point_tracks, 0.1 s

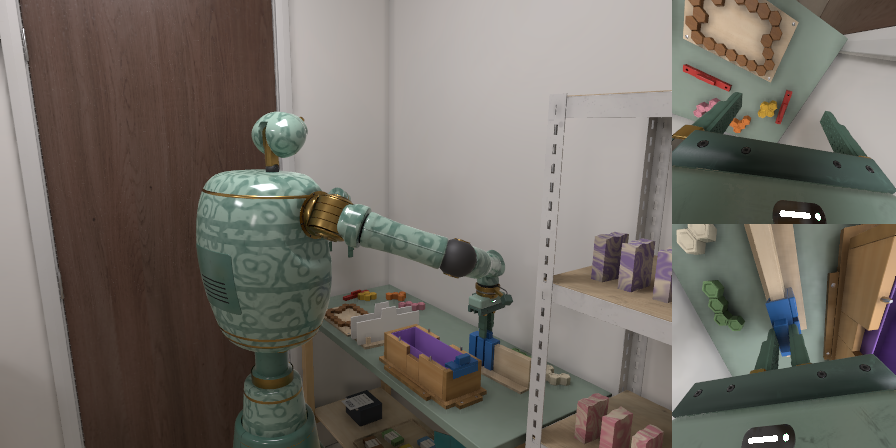R 444 322 1463, 2 98 21, -83 14 -54, 15. L 15 108 1947, 2 98 21, -68 -14 72, 110. Base. Camera 747, -2 -98 -21
0: (486.4, 293.4, 1.438)
1: (488.7, 330.2, 1.473)
2: (480.8, 333.2, 1.454)
10: (338.3, 220.6, 1.922)
11: (327.8, 247.5, 1.994)
12: (350.5, 253.4, 1.901)
base: (0.000, 0.000, 0.000)

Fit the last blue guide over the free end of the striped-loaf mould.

0: (486.7, 288.6, 1.435)
1: (488.2, 325.9, 1.468)
2: (481.9, 328.3, 1.453)
10: (338.2, 220.6, 1.921)
11: (327.7, 247.4, 1.993)
12: (350.4, 253.4, 1.900)
